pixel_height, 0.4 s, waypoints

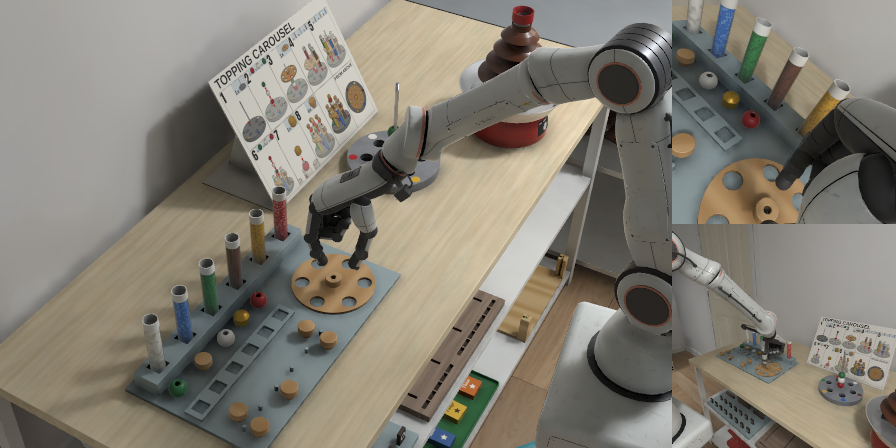R 9 1213 1304, -2 99 -16, -98 1 19, 20, tips 21 38 176, 22 96 178, 8 62 105, -14 57 94, -30 55 85. Base. Camera 1290, 0 66 76, 100 0 0

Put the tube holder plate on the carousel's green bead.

R331273034500500500501t500500500i500499500m501500500r500500500l500500500 B500500500
